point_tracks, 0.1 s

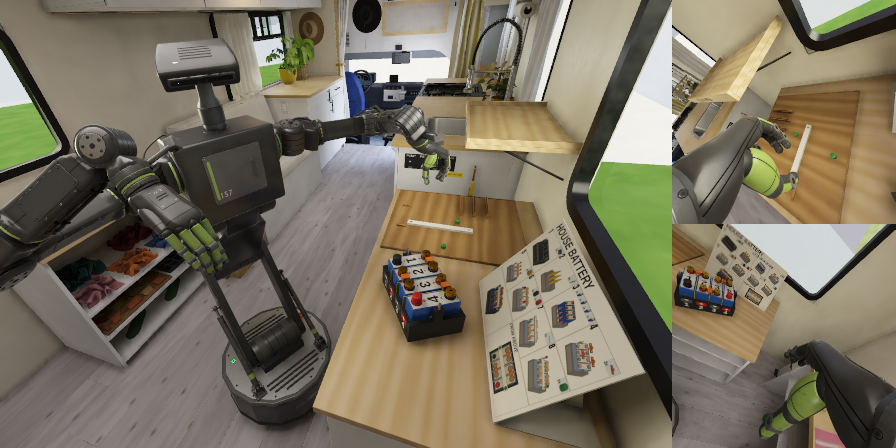R -258 52 568, 6 83 55, 89 21 -41, 96, tips 15 -12 123, 21 106 124, 4 106 125, -13 107 122, -28 104 102. L 310 -144 965, 6 82 57, -89 30 -35, 36, tips 15 -21 124, 24 -72 126, 6 -73 125, -10 -40 66, -21 -39 60. Base. Camera 726, -7 -83 -56
0: (173.9, 194.2, 0.501)
1: (175.7, 243.7, 0.591)
2: (219.6, 258.8, 0.544)
3: (0.015, -0.012, 0.123)
4: (0.021, 0.106, 0.124)
5: (0.004, 0.106, 0.125)
6: (-0.013, 0.107, 0.122)
7: (-0.028, 0.104, 0.102)
10: (437.8, 140.7, 0.897)
11: (425.9, 179.8, 0.956)
12: (439.7, 175.4, 0.975)
13: (0.015, -0.021, 0.124)
14: (0.024, -0.072, 0.126)
15: (0.006, -0.073, 0.125)
16: (-0.010, -0.040, 0.066)
17: (-0.021, -0.039, 0.060)
base: (0.000, 0.000, 0.000)

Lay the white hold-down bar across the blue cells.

0: (173.9, 194.1, 0.501)
1: (175.7, 243.6, 0.591)
2: (219.6, 258.8, 0.544)
10: (439.3, 151.4, 0.941)
11: (429.1, 188.8, 0.996)
12: (440.2, 183.3, 1.021)
14: (0.024, -0.073, 0.126)
17: (-0.021, -0.039, 0.059)
